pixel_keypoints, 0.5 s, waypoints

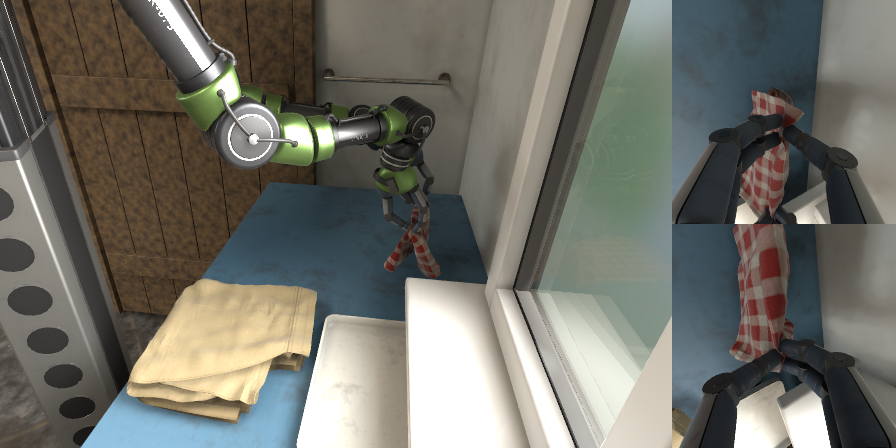R 173 4 897, 40 85 34, 88 -25 -41, 0, tips 0 -11 143, 12 4 144, -12 3 145. L 212 -67 1025, 41 85 34, 87 -26 -41, 0, tips 0 6 145, 12 -9 146, -12 -9 146. Base. Camera 597, 2 -88 -48

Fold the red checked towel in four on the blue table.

R574447470590522470599518470t500511495i500492496m500491496 L581410474602473474594477474t500485492i500512495m500513495 B500500500
